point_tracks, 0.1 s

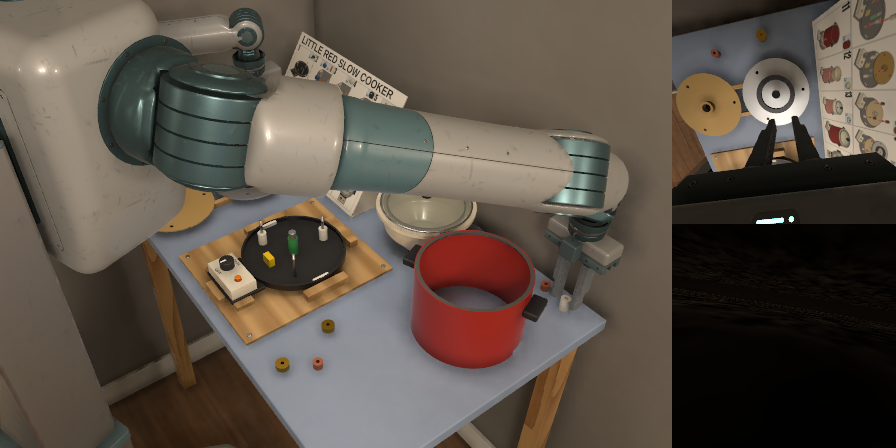R 444 139 1270, 2 77 64, 58 51 -63, 33. L -181 -201 1520, 1 77 64, 84 -35 41, 29. Base. Camera 961, -2 -77 -64
0: (579.5, 249.0, 1.194)
1: (554.9, 287.5, 1.287)
2: (576.8, 303.4, 1.254)
10: (251.4, 89.0, 1.443)
11: (265.9, 132.7, 1.530)
12: (246.8, 139.1, 1.509)
base: (0.000, 0.000, 0.000)

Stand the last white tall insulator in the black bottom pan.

0: (578.4, 252.4, 1.198)
1: (554.1, 290.4, 1.292)
2: (575.9, 306.4, 1.258)
10: (251.3, 89.0, 1.443)
11: (265.8, 132.6, 1.529)
12: (246.7, 139.1, 1.509)
